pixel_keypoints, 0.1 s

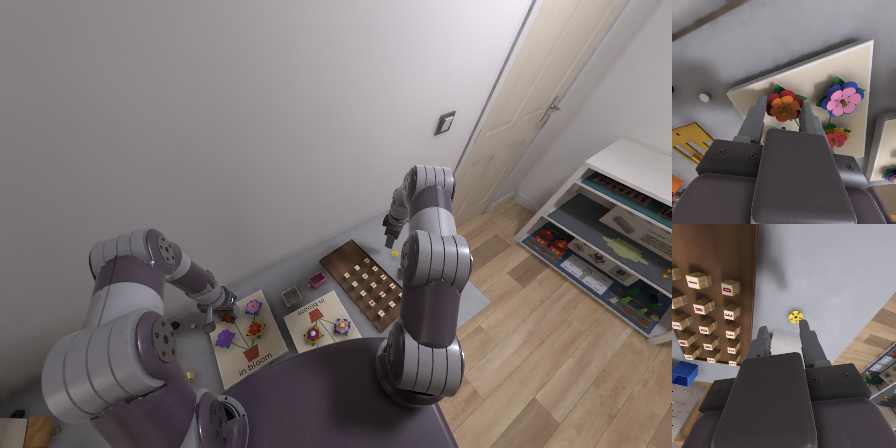R 215 64 933, -1 65 76, 48 -66 57, 43. L -362 301 811, 0 64 77, 100 -2 1, 48. Base. Head -17 50. Camera 866, 0 -64 -77

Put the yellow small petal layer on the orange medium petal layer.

R561492502552532502558515501 L377607484 B500500500 E501500
